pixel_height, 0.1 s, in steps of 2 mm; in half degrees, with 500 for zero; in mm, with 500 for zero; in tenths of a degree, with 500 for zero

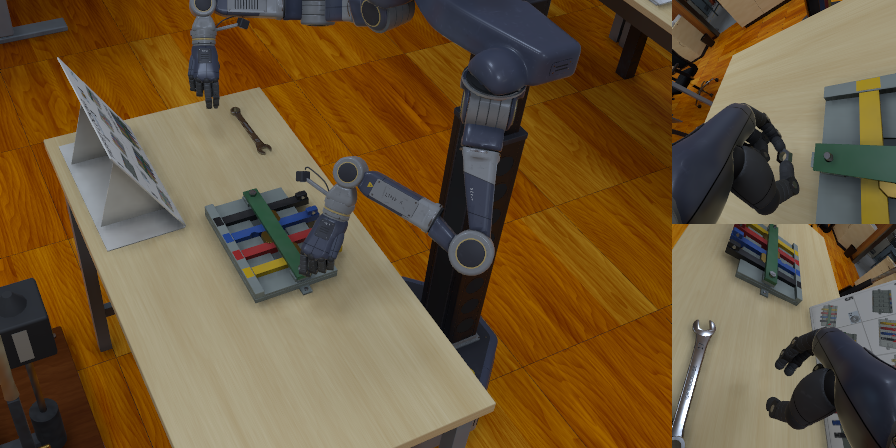R -252 1335 1846, 0 100 0, 10 0 -99, 35, tips 14 22 124, 24 71 125, 7 71 126, -10 40 66, -22 39 59. L 25 1383 1294, 0 100 0, 49 -1 87, 5, tips 18 -32 106, 18 -60 108, 6 -45 63, -10 -43 55, -22 -42 51. Base. Camera 2307, 4 69 72, 100 -5 0

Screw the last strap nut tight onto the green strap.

R211097486500500500499t500500500i500499500r500500500l501501499 L306264460499479500495t500496498i501506497m500500500r500500500l500500500 B500500500
